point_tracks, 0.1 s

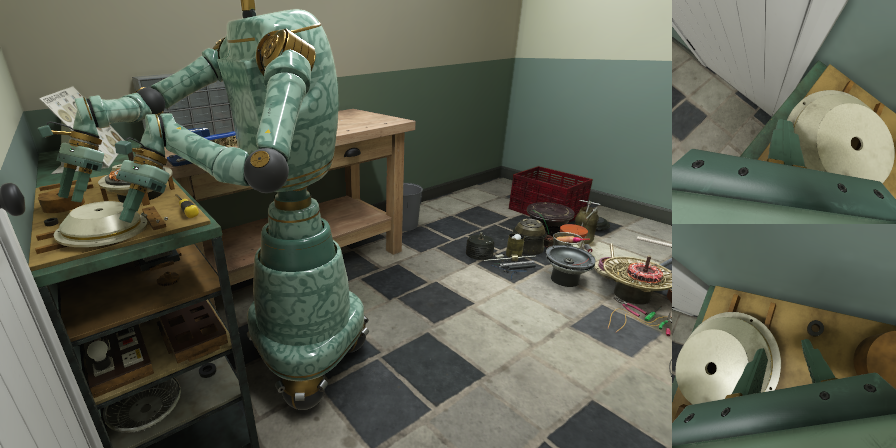R -652 -72 1012, -25 97 -2, -86 -21 46, 49. L -466 -17 918, -31 94 -14, -86 -21 47, 0. Base. Camera 1237, -5 -91 -42
0: (82.3, 146.7, 1.014)
1: (77.7, 196.4, 0.997)
2: (62.0, 191.4, 1.028)
10: (146.2, 165.7, 0.935)
11: (123.2, 214.4, 0.923)
12: (128.8, 216.2, 0.913)
base: (0.000, 0.000, 0.000)

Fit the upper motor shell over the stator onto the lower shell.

0: (82.2, 147.4, 1.014)
1: (73.0, 195.6, 1.006)
2: (66.5, 193.5, 1.019)
10: (146.2, 169.4, 0.938)
11: (123.3, 218.0, 0.926)
12: (128.9, 219.9, 0.916)
